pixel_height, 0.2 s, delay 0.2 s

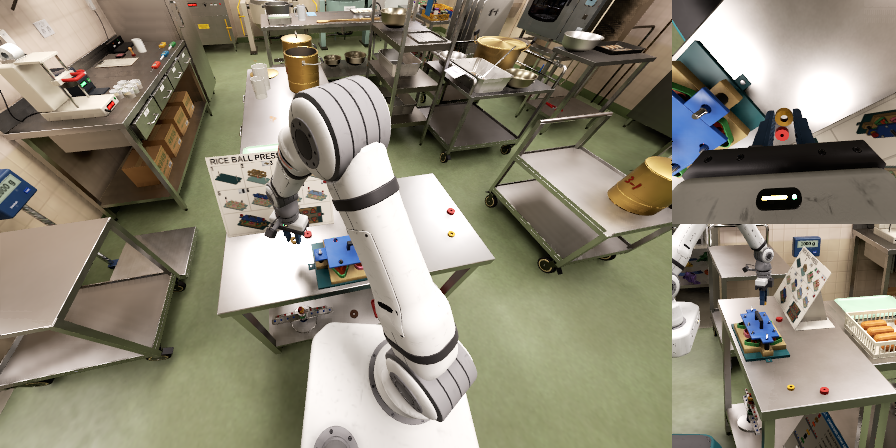R -145 649 449, -1 100 1, -95 -1 31, 25. Camera 735, 0 78 62, 100 0 0

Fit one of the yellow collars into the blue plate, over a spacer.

R313243124500500499497
